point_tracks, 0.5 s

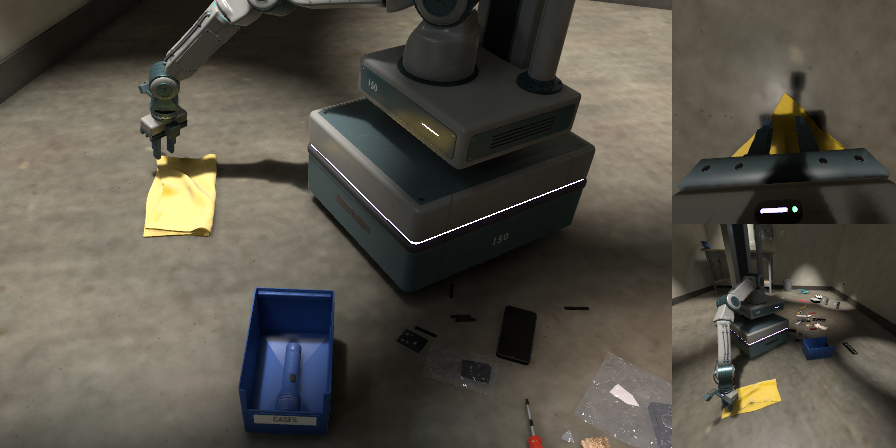R -449 -191 1702, -20 66 72, 65 -46 60, 32. Camera 1000, 3 -77 -63
0: (163.2, 113.8, 1.616)
1: (154.7, 153.9, 1.687)
2: (170.9, 146.0, 1.718)

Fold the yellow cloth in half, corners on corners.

0: (182.8, 108.1, 1.564)
1: (166.8, 152.8, 1.617)
2: (183.8, 138.8, 1.672)
